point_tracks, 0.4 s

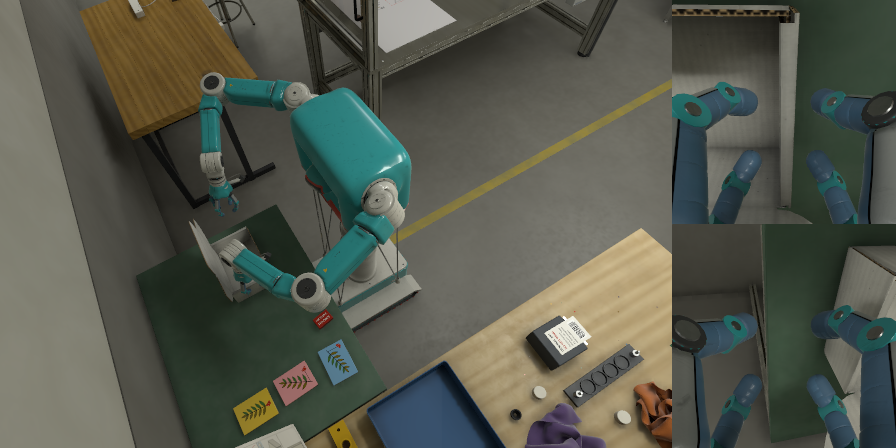R -420 -61 1577, 5 72 70, -27 68 -68, 50, tips 0 -31 123, 32 0 123, 0 32 123, -31 0 123. L -294 202 1443, 9 52 85, 96 18 -21, 50, tips 0 31 123, 31 0 123, 0 -32 123, -31 0 123. Base. Camera 1396, -9 -51 -86
0: (217.6, 182.5, 1.493)
1: (229.3, 201.1, 1.600)
2: (221.1, 213.1, 1.553)
3: (0.000, -0.031, 0.123)
4: (0.032, 0.000, 0.123)
5: (0.000, 0.032, 0.123)
6: (-0.031, 0.000, 0.123)
10: (241.7, 265.9, 1.342)
11: (260.5, 282.9, 1.436)
12: (242.2, 278.6, 1.451)
13: (0.000, 0.031, 0.123)
14: (0.031, 0.000, 0.123)
15: (0.000, -0.032, 0.123)
16: (-0.031, 0.000, 0.123)
base: (0.000, 0.000, 0.000)

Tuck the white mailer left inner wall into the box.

0: (217.6, 182.4, 1.493)
1: (229.4, 201.1, 1.600)
2: (221.1, 213.1, 1.553)
4: (0.031, 0.000, 0.123)
10: (239.4, 271.3, 1.317)
11: (258.7, 288.2, 1.411)
12: (240.2, 283.8, 1.426)
